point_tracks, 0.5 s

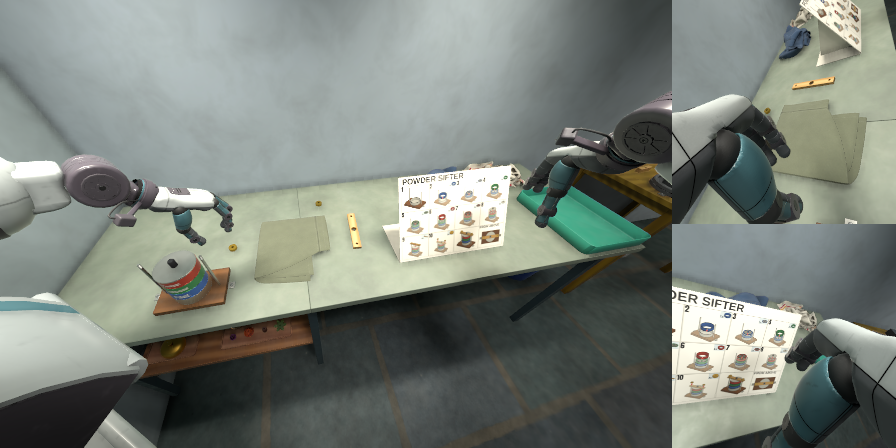R 474 -55 528, 0 71 70, 42 -64 65, 119, tips 21 -14 152, 30 130 154, 6 130 155. L -338 23 617, 3 69 72, -70 53 -48, 50, tips 21 -23 153, 30 -94 155, 6 -93 154. Base. Head 25 45. Camera 671, 0 -71 -70
0: (574.6, 152.1, 0.443)
1: (541.8, 218.1, 0.483)
2: (531.9, 184.2, 0.573)
3: (0.021, -0.014, 0.152)
4: (0.030, 0.130, 0.154)
5: (0.006, 0.130, 0.155)
10: (190.7, 197.5, 0.530)
11: (199.7, 238.4, 0.600)
12: (224.2, 224.4, 0.634)
13: (0.021, -0.023, 0.153)
14: (0.030, -0.094, 0.155)
15: (0.006, -0.093, 0.154)
base: (0.000, 0.000, 0.000)
head: (0.429, 0.778)

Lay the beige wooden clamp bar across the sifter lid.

0: (575.3, 152.0, 0.443)
1: (542.3, 218.2, 0.482)
2: (532.3, 184.1, 0.572)
10: (249.4, 191.7, 0.587)
11: (250.1, 228.5, 0.660)
12: (272.4, 218.4, 0.687)
